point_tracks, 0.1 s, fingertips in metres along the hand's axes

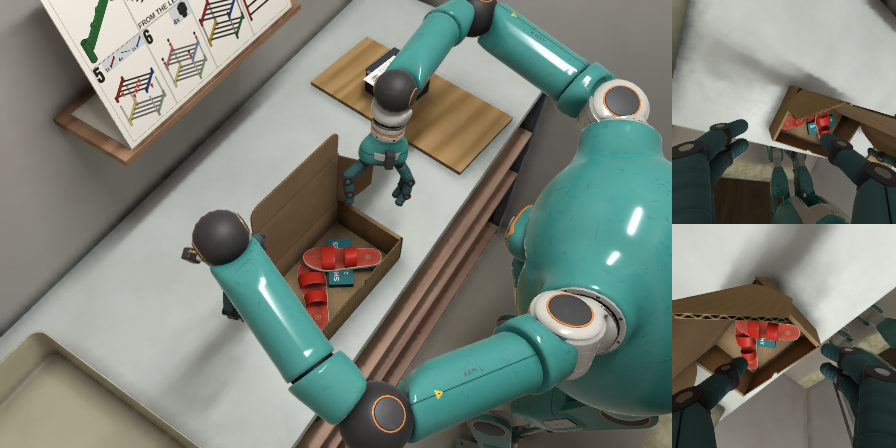R 74 -53 1268, -11 73 68, 97 -6 22, 80, tips 0 -49 145, 12 48 147, -12 48 147. L -135 96 1069, 5 33 94, 23 -92 31, 79, tips 0 49 146, 12 -47 147, -12 -47 147. Base. Camera 1195, 0 -57 -82
0: (383.5, 144.8, 1.186)
1: (348.1, 196.6, 1.257)
2: (398.3, 194.2, 1.278)
3 thumb: (0.000, -0.049, 0.145)
4 index: (0.012, 0.048, 0.147)
5 middle: (-0.012, 0.048, 0.147)
10: (237.0, 261.6, 0.956)
11: (259.4, 253.8, 1.085)
12: (242.7, 311.8, 1.054)
13 thumb: (0.000, 0.049, 0.146)
14 index: (0.012, -0.047, 0.147)
15 middle: (-0.012, -0.047, 0.147)
base: (0.000, 0.000, 0.000)

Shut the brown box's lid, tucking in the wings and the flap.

0: (392.9, 119.1, 1.196)
1: (355.3, 176.0, 1.249)
2: (404.2, 174.3, 1.282)
3 thumb: (0.000, -0.050, 0.145)
4 index: (0.012, 0.049, 0.147)
5 middle: (-0.012, 0.049, 0.147)
10: (223.9, 265.9, 0.970)
11: (256.6, 254.9, 1.096)
12: (243.2, 315.0, 1.067)
13 thumb: (0.000, 0.050, 0.146)
14 index: (0.012, -0.049, 0.147)
15 middle: (-0.012, -0.049, 0.147)
